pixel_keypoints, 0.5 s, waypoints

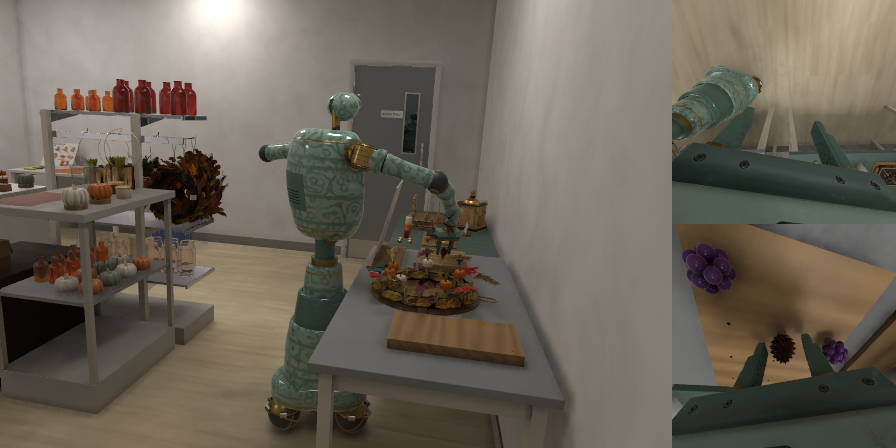R 511 133 2334, -11 88 46, -97 1 -25, 48. L -117 -253 2767, -4 98 22, 45 -17 87, 80. Base. Camera 683, 4 -98 -22

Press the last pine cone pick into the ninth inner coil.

R611508501612541501599541501
